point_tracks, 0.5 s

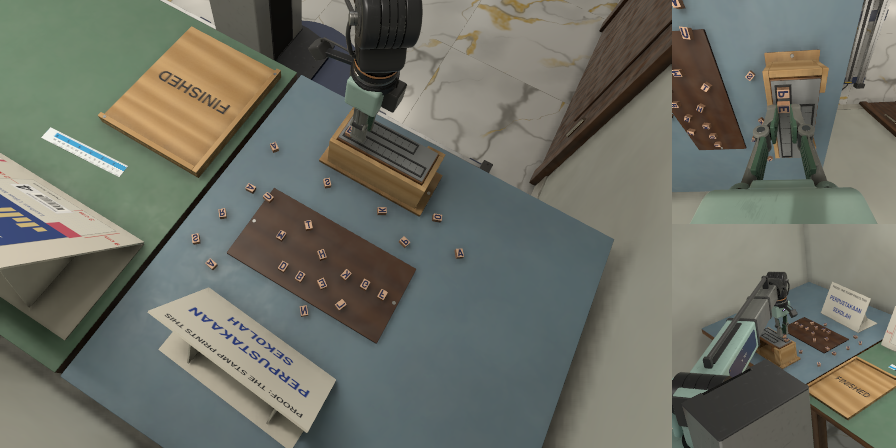R 45 -163 738, -7 37 92, 51 -78 36, 15. Camera 743, 7 -37 -92
0: (372.5, 77.8, 0.627)
1: (356.6, 133.7, 0.732)
2: (366.8, 119.1, 0.744)

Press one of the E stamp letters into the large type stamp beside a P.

0: (370.0, 84.4, 0.642)
1: (357.0, 135.2, 0.749)
2: (362.7, 127.0, 0.756)
